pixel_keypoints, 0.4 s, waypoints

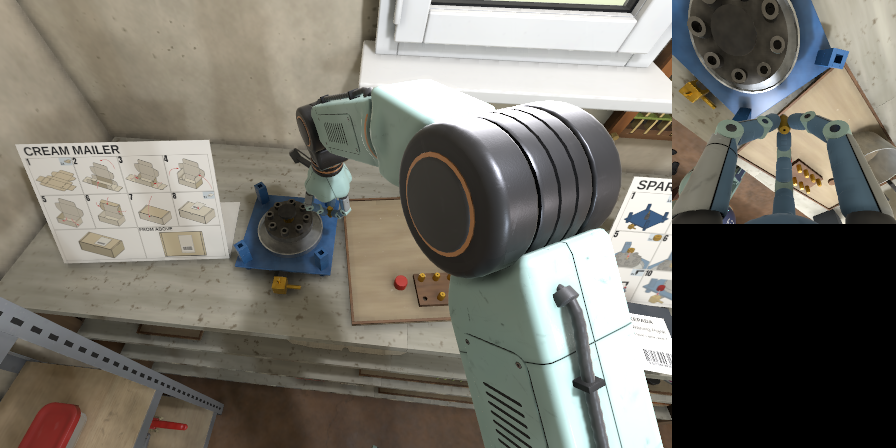R -14 -34 728, 2 50 86, 94 -30 16, 11, tips 0 -13 146, 12 7 145, -11 7 145. Base. Camera 1545, 0 -59 -81

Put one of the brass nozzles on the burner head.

R452395548456447543463444541t500509496i489493493m512494494
